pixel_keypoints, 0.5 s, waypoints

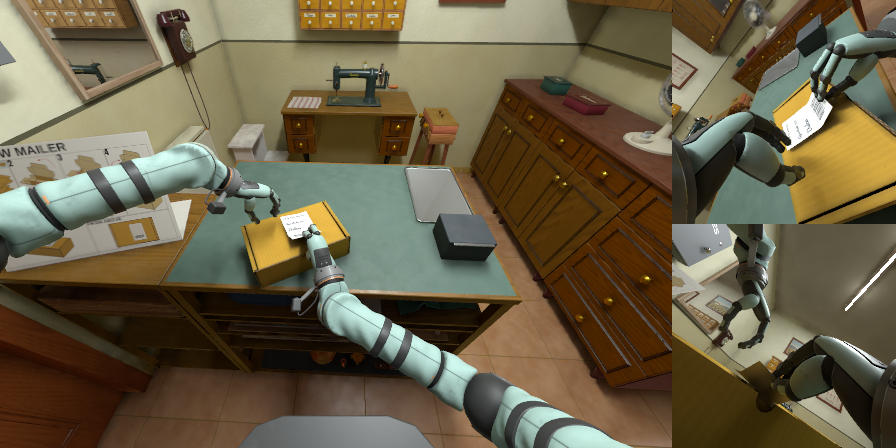R -71 29 594, -36 -31 88, -3 -94 -34, 0, tips 13 34 103, 18 43 105, 3 44 105. L -175 -19 602, 1 70 72, -80 43 -41, 32, tips 13 -17 105, 18 -62 105, 3 -61 105. Base. Head 0 40. Camera 543, 0 -70 -71

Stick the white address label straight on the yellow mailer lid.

R485542497470524502470513505t501509497i499495498m500498499 L417426501421492503437482498t500500500i500500500m500500500 B500500500 E501500
